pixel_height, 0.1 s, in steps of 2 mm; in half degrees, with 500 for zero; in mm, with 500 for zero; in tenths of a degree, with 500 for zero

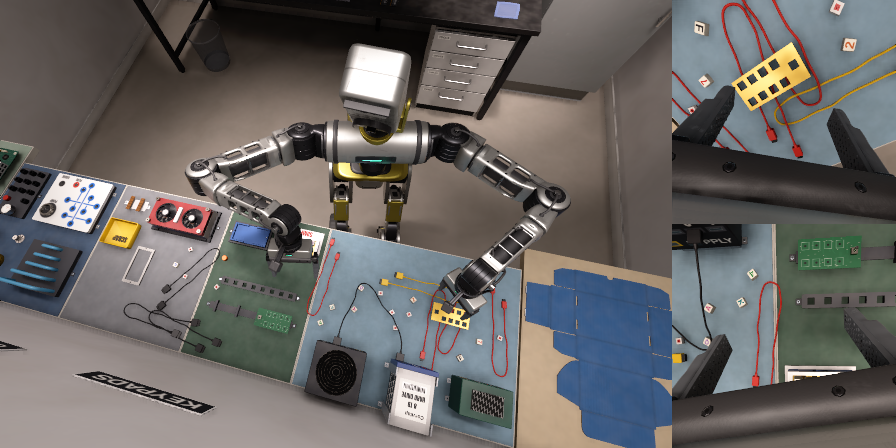R -160 875 174, -2 90 -43, -100 0 5, 110. L 300 949 99, -1 98 -19, -48 16 86, 91. Base. Camera 1935, -5 94 34, 100 5 0

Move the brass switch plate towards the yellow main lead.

R293271530 L453303488504518496497 B500500500
